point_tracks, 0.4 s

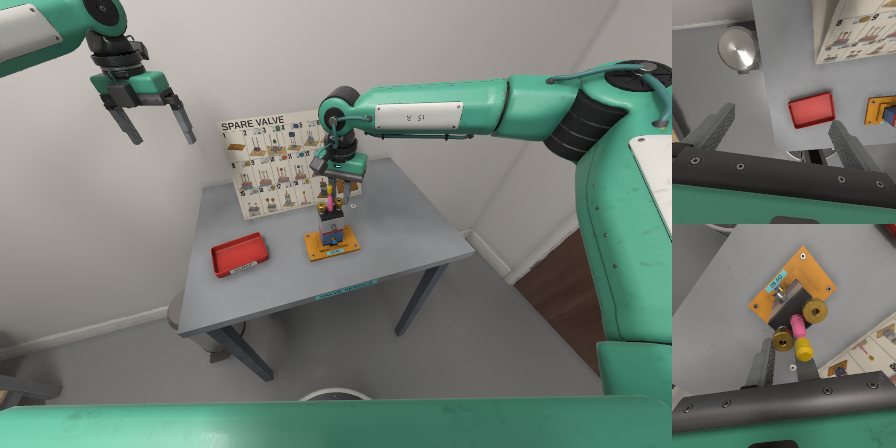R 10 -66 568, 0 69 72, -95 -22 21, 22. L -384 -192 498, 0 69 72, 100 -1 1, 110. Camera 528, 0 -69 -72
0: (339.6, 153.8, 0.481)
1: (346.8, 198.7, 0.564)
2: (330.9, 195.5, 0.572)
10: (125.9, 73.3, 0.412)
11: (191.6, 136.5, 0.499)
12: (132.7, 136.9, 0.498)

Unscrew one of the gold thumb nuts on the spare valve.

0: (340.9, 154.2, 0.481)
1: (348.4, 202.8, 0.554)
2: (332.0, 192.6, 0.582)
10: (126.2, 73.4, 0.412)
11: (191.7, 136.6, 0.499)
12: (132.8, 136.9, 0.498)
